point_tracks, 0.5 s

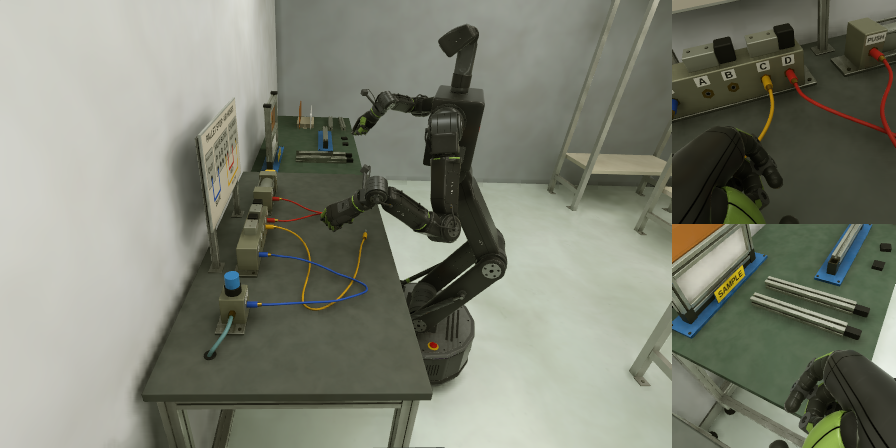R 81 -411 1800, -54 83 10, -23 -25 94, 14, tips 17 27 106, 18 67 108, 7 43 74, -10 40 66, -22 39 59. L 5 0 1267, -3 53 85, 100 -4 6, 13, tips 17 -27 107, 17 -68 107, 6 -43 74, -10 -40 66, -22 -39 59. Base. Camera 1540, 4 -87 -49
0: (366.6, 112.7, 1.788)
1: (353.4, 135.1, 1.784)
2: (351.5, 134.8, 1.815)
3: (0.017, 0.027, 0.106)
4: (0.018, 0.067, 0.108)
5: (0.007, 0.043, 0.074)
6: (-0.010, 0.040, 0.066)
7: (-0.022, 0.039, 0.059)
10: (337.7, 201.7, 1.165)
11: (341.5, 222.7, 1.268)
12: (331.4, 223.1, 1.266)
13: (0.017, -0.027, 0.107)
14: (0.017, -0.068, 0.107)
15: (0.006, -0.043, 0.074)
16: (-0.010, -0.040, 0.066)
17: (-0.022, -0.039, 0.059)
base: (0.000, 0.000, 0.000)

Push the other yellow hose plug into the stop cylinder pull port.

0: (366.9, 112.7, 1.788)
1: (353.7, 135.0, 1.783)
2: (351.7, 134.7, 1.815)
3: (0.017, 0.026, 0.106)
5: (0.007, 0.044, 0.074)
6: (-0.010, 0.040, 0.065)
7: (-0.021, 0.039, 0.060)
10: (365.1, 213.6, 1.162)
11: (369.0, 233.8, 1.263)
12: (358.6, 232.6, 1.267)
13: (0.017, -0.026, 0.106)
14: (0.017, -0.067, 0.107)
15: (0.006, -0.043, 0.075)
17: (-0.021, -0.039, 0.059)
